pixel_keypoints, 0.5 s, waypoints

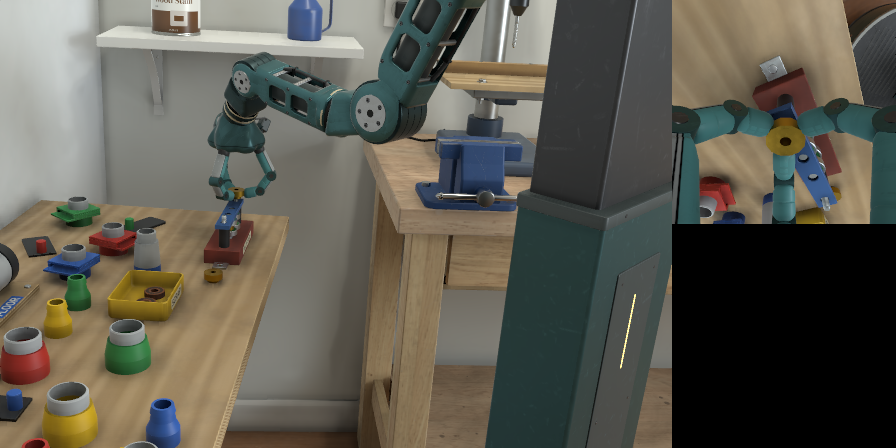R -181 -47 1409, -5 94 33, 55 30 -78, 24, tips 0 -18 136, 18 10 135, -19 11 135. Base. Camera 501, 6 -94 -33

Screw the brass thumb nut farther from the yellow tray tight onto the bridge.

R400364498399457496401464501t500509494i495494496m505492495 B500500500
